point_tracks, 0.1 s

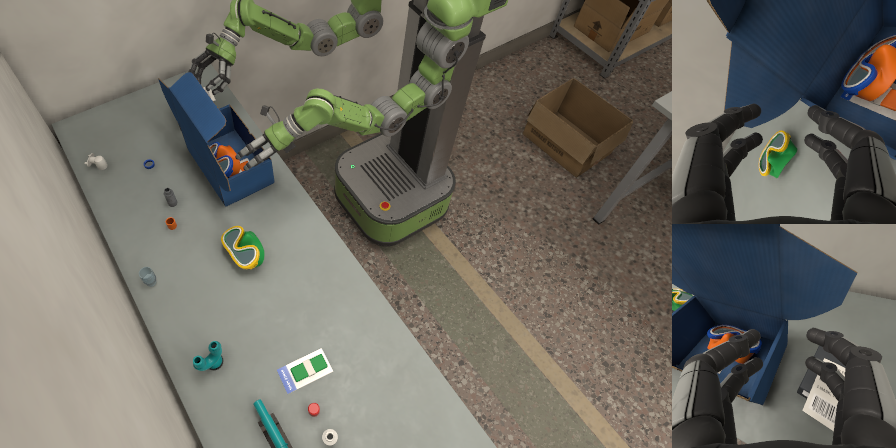R -413 -438 1675, -51 86 8, -81 -50 31, 50, tips 19 -33 146, 18 33 147, -18 33 147, -18 -34 147. L -245 -181 1496, -80 52 30, 18 -27 95, 50, tips 18 33 146, 18 -33 146, -18 -33 146, -18 33 146. Base. Camera 1378, 1 -54 -84
0: (222.0, 49.1, 1.666)
1: (211.4, 87.7, 1.665)
2: (195.1, 78.3, 1.686)
3: (0.019, -0.033, 0.146)
4: (0.018, 0.033, 0.147)
5: (-0.018, 0.033, 0.147)
6: (-0.018, -0.034, 0.147)
10: (280.4, 133.8, 1.460)
11: (251.4, 156.3, 1.529)
12: (243.0, 160.1, 1.463)
13: (0.018, 0.033, 0.146)
14: (0.018, -0.033, 0.146)
15: (-0.018, -0.033, 0.146)
16: (-0.018, 0.033, 0.146)
base: (0.000, 0.000, 0.000)

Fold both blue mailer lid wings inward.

0: (212.4, 44.8, 1.660)
1: (205.1, 84.5, 1.661)
2: (187.5, 76.1, 1.680)
10: (278.9, 139.2, 1.436)
11: (250.4, 158.2, 1.514)
12: (242.0, 166.3, 1.452)
